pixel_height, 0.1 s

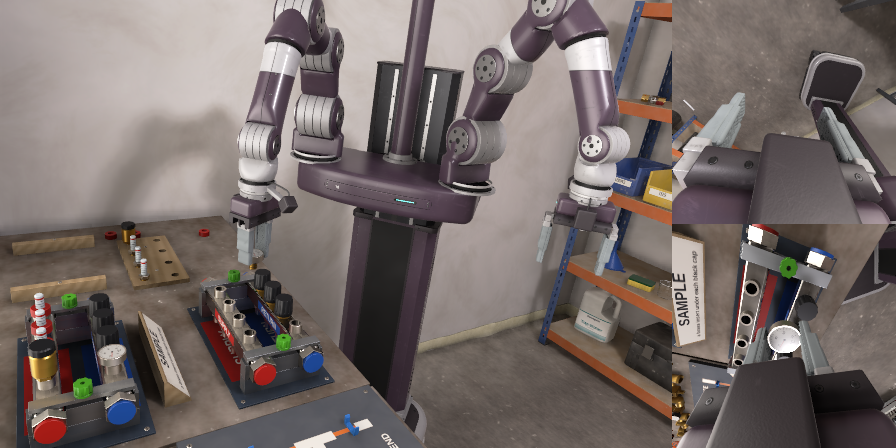R -119 435 916, -1 100 1, 53 0 85, 38. L 482 373 879, 0 100 0, -94 0 35, 94. Base. Camera 600, 4 36 93, 100 -10 0

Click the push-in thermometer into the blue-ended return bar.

R271261173499500499490 L568260226500500500500 B500500500
